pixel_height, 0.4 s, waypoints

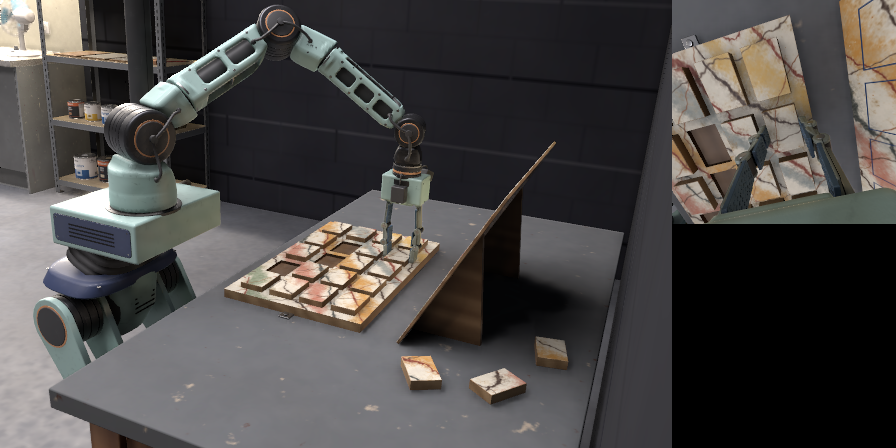R 171 558 1424, 0 100 0, 90 0 -44, 50. Base. Camera 599, 1 33 94, 100 -4 0

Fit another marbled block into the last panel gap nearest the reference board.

R399250039500500500510 B500500500
